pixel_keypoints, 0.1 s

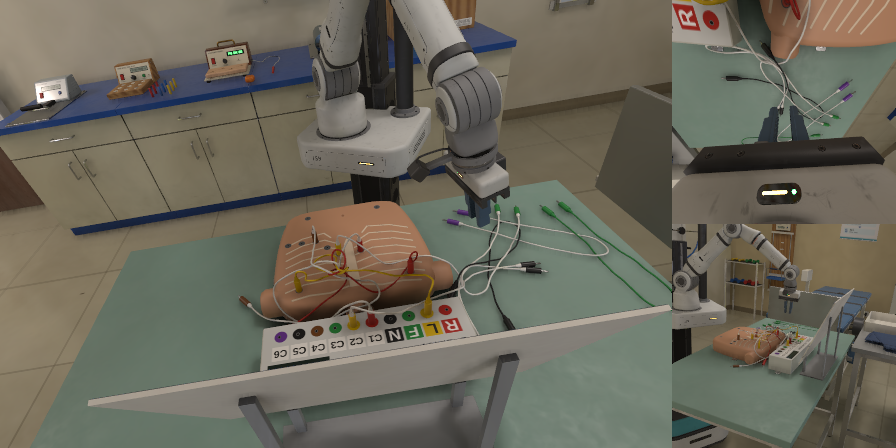R 250 -16 646, 32 67 67, -27 -61 75, 16. Base. Camera 1374, -14 -78 -62

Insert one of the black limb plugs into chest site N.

R638421516653498524637483520 B500500500
